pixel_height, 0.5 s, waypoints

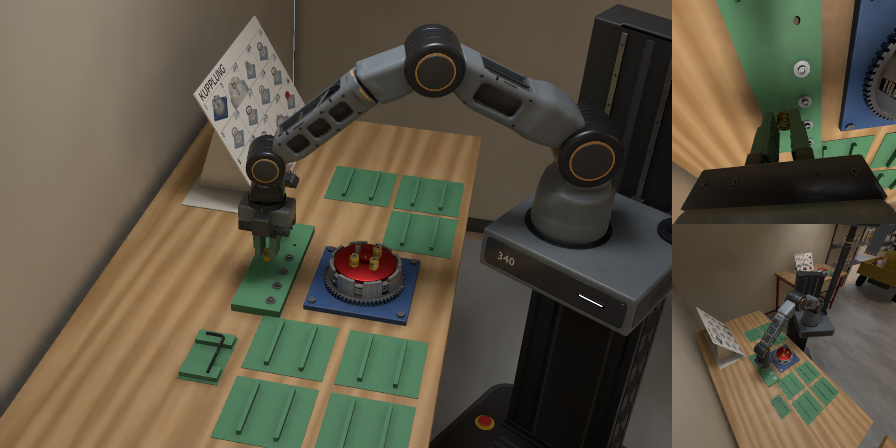R -90 1024 1415, 0 100 -1, 98 -1 -22, 16. Base. Camera 1088, 2 56 83, 100 -4 0

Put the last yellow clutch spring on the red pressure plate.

R348221130500499499497 B500500500
